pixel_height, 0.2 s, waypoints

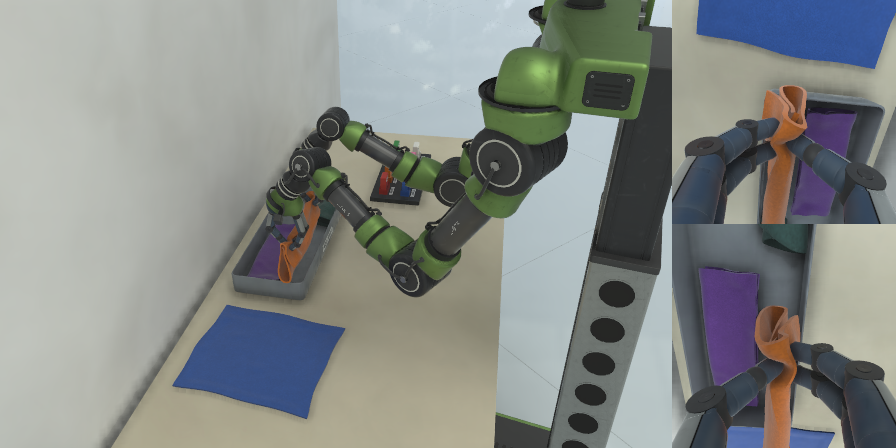R -104 902 1487, 0 100 0, 100 0 -8, 4, tips 0 -9 145, 12 12 146, -12 11 146. L -154 903 1285, 0 100 0, -97 0 23, 5, tips 0 11 144, 12 -12 146, -12 -12 146. Base. Camera 1080, -2 55 83, 100 4 0

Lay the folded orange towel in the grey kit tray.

R311198178500500500497t500512494i500491497m500491497 L288241178500500500495t500489495i500509496m500510496 B525477500
